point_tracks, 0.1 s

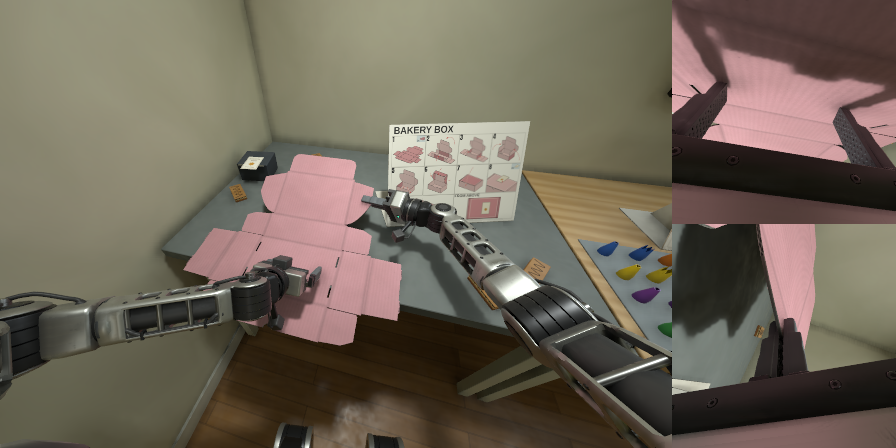R 90 -70 661, -81 -27 52, -41 -38 -83, 2. L -103 111 584, 19 -7 98, -97 -17 18, 110. Base. Camera 1299, 0 -72 -70
0: (405.3, 208.9, 0.598)
1: (366.8, 201.1, 0.670)
2: (364.6, 197.6, 0.651)
10: (274.4, 280.1, 0.467)
11: (272.4, 260.5, 0.596)
12: (319.2, 270.7, 0.573)
base: (0.000, 0.000, 0.000)

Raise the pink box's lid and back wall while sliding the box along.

0: (405.0, 210.7, 0.596)
1: (366.2, 201.9, 0.666)
2: (364.1, 199.0, 0.649)
10: (275.9, 281.2, 0.477)
11: (273.5, 262.2, 0.606)
12: (319.5, 272.3, 0.583)
